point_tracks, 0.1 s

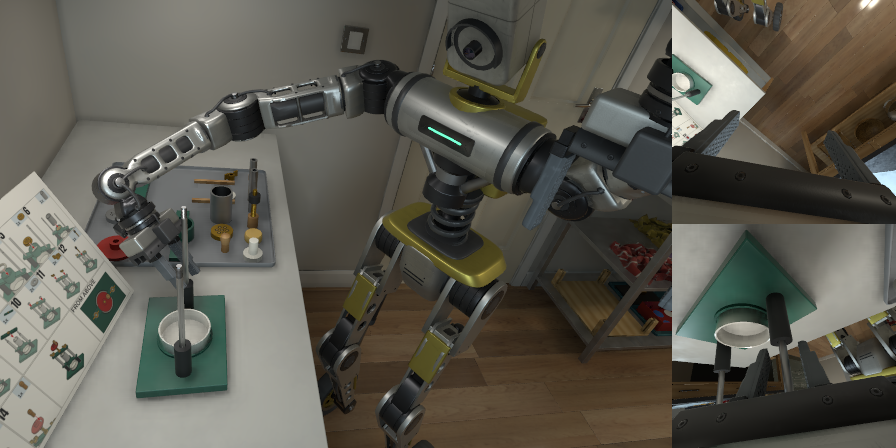R -286 100 873, 50 80 32, 30 -51 81, 37. L 224 23 388, -17 80 57, 67 52 -53, 110. Base. Camera 739, 17 -80 -57
0: (144.9, 224.9, 0.834)
1: (176.4, 284.4, 0.850)
2: (193.1, 266.3, 0.896)
10: (684.3, 117.8, 0.320)
11: (681.2, 295.8, 0.354)
12: (530.2, 211.2, 0.423)
base: (0.000, 0.000, 0.000)

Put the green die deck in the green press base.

0: (142.6, 200.3, 0.803)
1: (175.4, 262.5, 0.819)
2: (192.8, 245.0, 0.865)
10: (684.6, 117.6, 0.320)
11: (681.4, 295.7, 0.354)
12: (530.4, 211.1, 0.423)
